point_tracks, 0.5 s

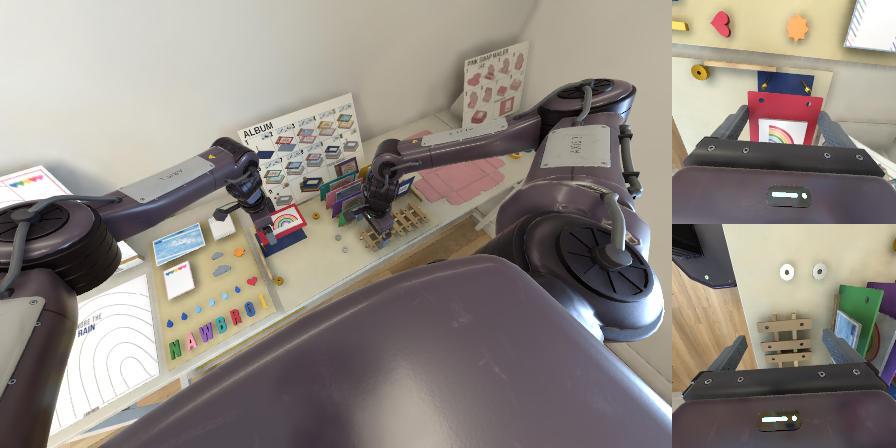R 111 23 715, -1 52 85, -50 -74 45, 110. L -220 11 706, -1 52 85, -50 -74 45, 99. Base. Head -31 58. Camera 699, 0 -53 -85
0: (375.6, 208.4, 0.613)
1: (381.7, 246.1, 0.686)
2: (358.4, 215.4, 0.745)
10: (253.9, 203.8, 0.604)
11: (258.7, 212.9, 0.733)
12: (272.5, 241.1, 0.680)
base: (0.000, 0.000, 0.000)
head: (-0.537, 1.012)

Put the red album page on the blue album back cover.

0: (375.6, 208.4, 0.613)
1: (381.7, 246.1, 0.686)
2: (358.5, 215.5, 0.745)
10: (250.8, 205.3, 0.604)
11: (257.1, 215.5, 0.731)
12: (269.3, 241.1, 0.682)
